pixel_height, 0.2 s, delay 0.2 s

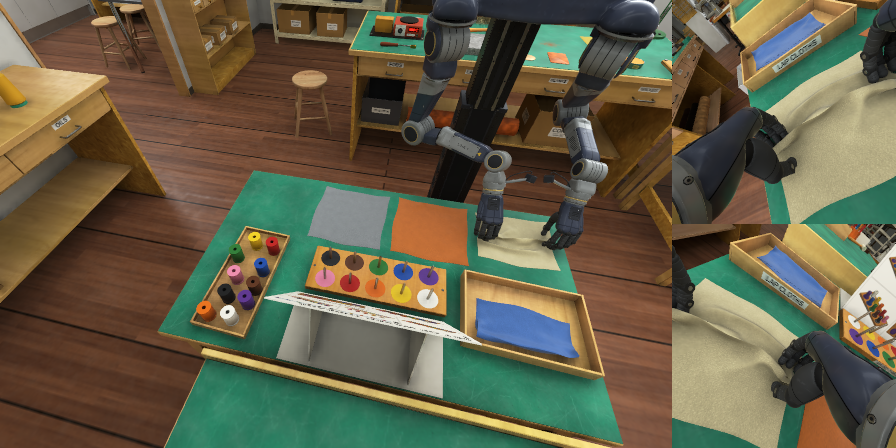R 521 819 648, 13 99 1, -22 4 -98, 30, tips 15 26 124, 21 70 125, 4 72 125, -13 70 122, -28 72 109. L 703 819 620, -11 99 6, 22 -3 97, 31, tips 16 -26 123, 21 -71 125, 4 -73 125, -13 -71 122, -28 -73 109. Base. Camera 836, 0 77 64, 100 0 0

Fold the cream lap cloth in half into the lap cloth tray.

R488231015498500501493t500502501i500496501m500496500r500496500l500496500 L545238016498500500493t500498500i500505499m500504499r500504500l500505500 B500500500
